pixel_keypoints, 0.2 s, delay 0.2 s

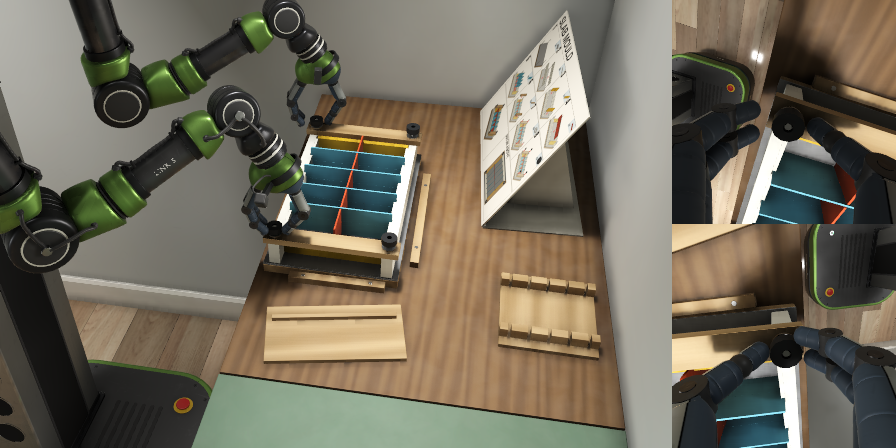R -106 2 1354, -7 75 66, -98 -17 9, 24, tips 0 -21 144, 12 17 145, -12 24 147. L -44 -223 1620, -7 76 64, 100 4 6, 40, tips 0 29 146, 12 -28 146, -12 -28 147. Base. Camera 1833, 0 -76 -64

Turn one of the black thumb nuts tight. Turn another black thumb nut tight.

R439419497451506496423495499t500497501i500506501m500499500 L481263500493341500462339500t500500500i500500501m500500500 B500500500
